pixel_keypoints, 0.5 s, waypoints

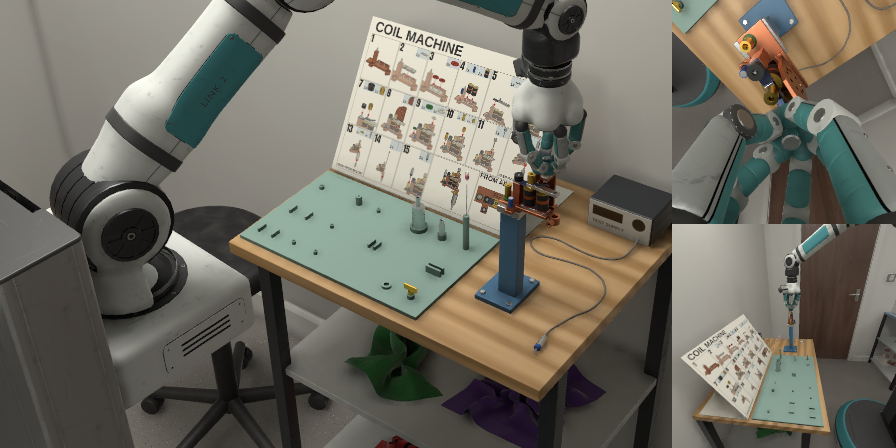R 305 -82 1600, 7 81 59, 76 34 -55, 9, tips 0 -8 145, 7 -9 145, 14 -3 143, 11 10 140, 0 10 139. Base. Camera 1162, -6 -80 -59

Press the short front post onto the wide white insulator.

R710306500695407502719420498t501522484i472516474m473486478r501472481l521494484 B500500500
